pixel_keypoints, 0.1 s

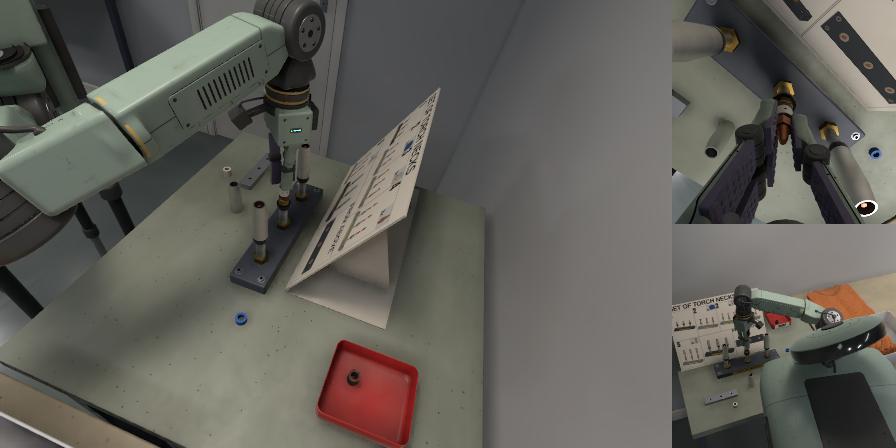R -92 -83 591, -14 69 71, 40 70 -59, 10. Base. Camera 526, 14 -69 -71

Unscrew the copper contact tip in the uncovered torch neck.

R449338499445420505451441494 B500500500
